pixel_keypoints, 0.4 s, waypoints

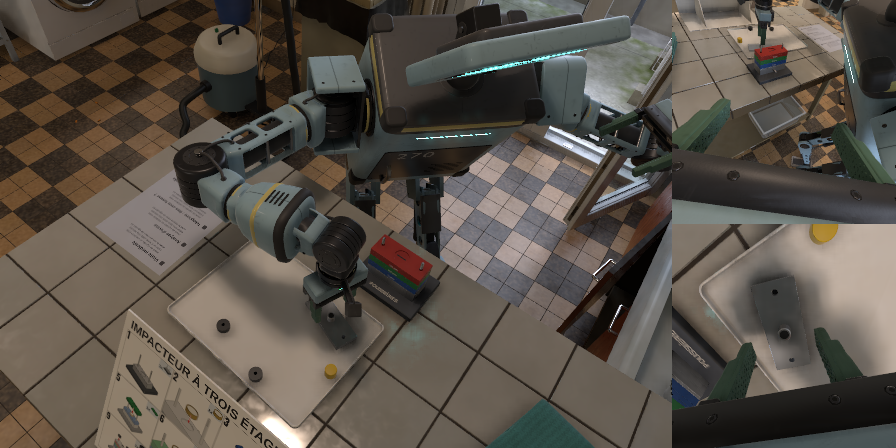R -7 163 1007, -6 63 78, -84 39 -38, 64. L 564 -147 1012, -90 39 18, -20 -75 62, 110. Base. Camera 950, 6 -62 -78

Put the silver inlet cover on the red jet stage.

R497591536 B500500500
